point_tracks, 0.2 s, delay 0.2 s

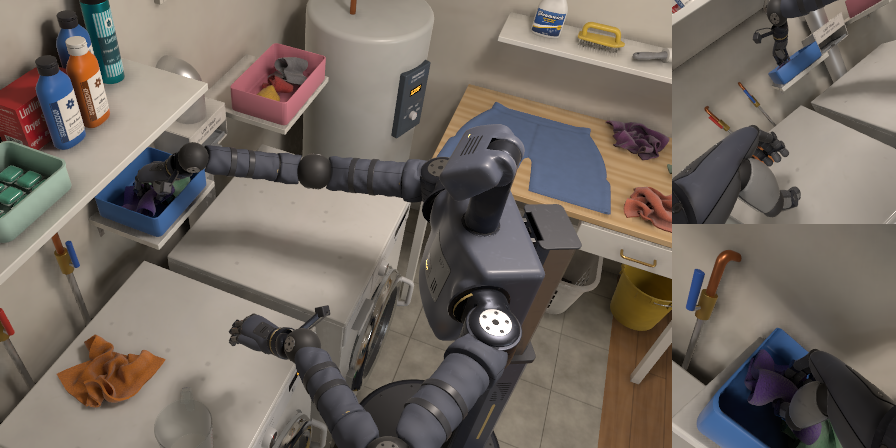R -490 -64 1625, -22 65 73, -93 -37 4, 14, tips 15 35 123, 21 63 125, 4 65 125, -13 61 122, -27 62 109. L -184 269 1413, -23 50 83, 77 62 -15, 45, tips 15 -17 124, 21 -77 125, 4 -77 125, -13 -78 122, -28 -79 109. Base. Camera 2224, 6 -70 -71
0: (149.8, 166.6, 1.537)
1: (155.7, 201.2, 1.624)
2: (143.8, 196.5, 1.625)
3: (0.015, 0.035, 0.123)
4: (0.021, 0.063, 0.125)
5: (0.004, 0.065, 0.125)
6: (-0.013, 0.061, 0.122)
7: (-0.027, 0.062, 0.109)
10: (262.2, 320.6, 1.313)
11: (265.8, 348.9, 1.408)
12: (244.5, 330.7, 1.418)
13: (0.015, -0.017, 0.124)
14: (0.021, -0.077, 0.125)
15: (0.004, -0.077, 0.125)
16: (-0.013, -0.078, 0.122)
17: (-0.028, -0.079, 0.109)
base: (0.000, 0.000, 0.000)

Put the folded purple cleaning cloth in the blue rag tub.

0: (149.1, 167.3, 1.538)
1: (154.7, 201.6, 1.625)
2: (147.7, 199.0, 1.626)
3: (0.016, 0.038, 0.122)
4: (0.021, 0.060, 0.125)
6: (-0.013, 0.062, 0.122)
7: (-0.027, 0.064, 0.109)
10: (262.2, 320.7, 1.313)
11: (265.8, 349.0, 1.408)
12: (244.5, 330.7, 1.418)
14: (0.021, -0.076, 0.125)
